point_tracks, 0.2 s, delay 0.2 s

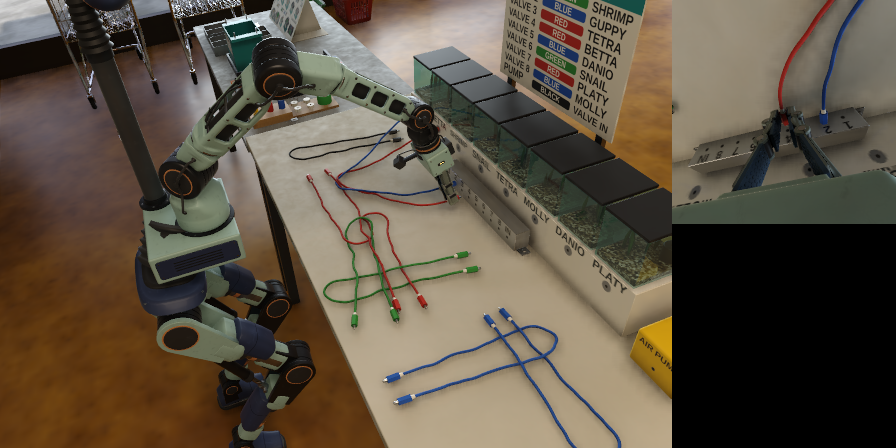R 297 -76 1443, 42 63 66, -33 -57 75, 13. Base. Camera 929, -10 -77 -63
0: (435.0, 162.0, 1.364)
1: (451.8, 197.4, 1.430)
2: (445.6, 190.6, 1.455)
base: (0.000, 0.000, 0.000)

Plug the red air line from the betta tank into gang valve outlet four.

0: (439.0, 162.5, 1.366)
1: (454.2, 196.7, 1.437)
2: (450.5, 192.7, 1.452)
